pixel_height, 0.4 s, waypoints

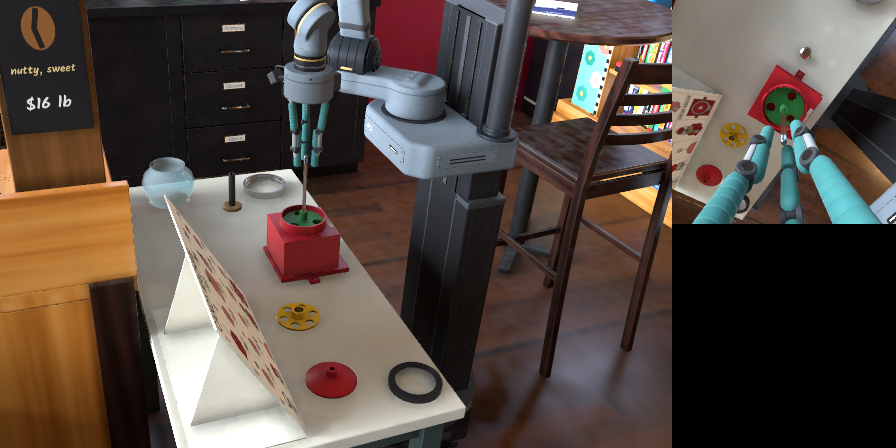R -27 657 1400, 0 100 -1, -11 1 99, 26. Camera 920, 3 50 86, 100 -6 0

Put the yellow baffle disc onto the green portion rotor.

R294158274501500500518
